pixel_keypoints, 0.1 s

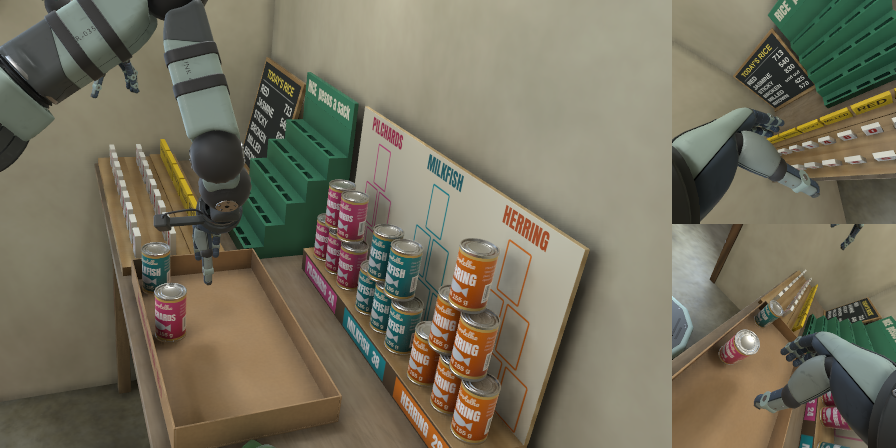R -209 65 1000, -10 90 42, -31 -43 85, 64, tips 12 1 105, 17 77 105, 3 77 105, -11 78 103. L -474 -286 1350, -11 90 42, -61 27 -75, 81, tips 13 10 103, 18 -89 104, 3 -89 105, -11 -90 102. Base. Camera 669, 11 -90 -42

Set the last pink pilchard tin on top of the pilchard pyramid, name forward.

R344466529350586528338547527t501500500i500500500m500500500r500500500 L278215500 B500500500
